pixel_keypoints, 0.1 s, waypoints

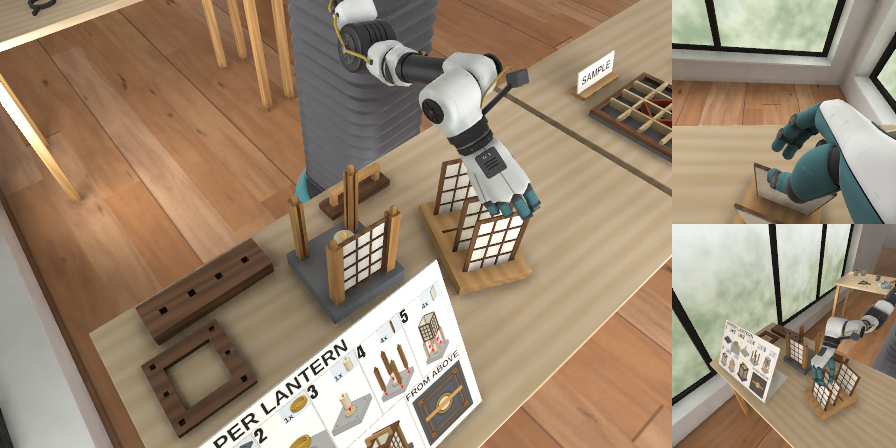R 314 -38 809, 52 45 73, 27 73 -63, 18, tips 15 30 125, 24 63 125, 6 63 125, -10 41 66, -21 39 59. Base. Camera 833, -3 -61 -79

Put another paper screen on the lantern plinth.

R666410504678455503689478503t500500500i500500500m500500499r500501498l500500500 B500500500
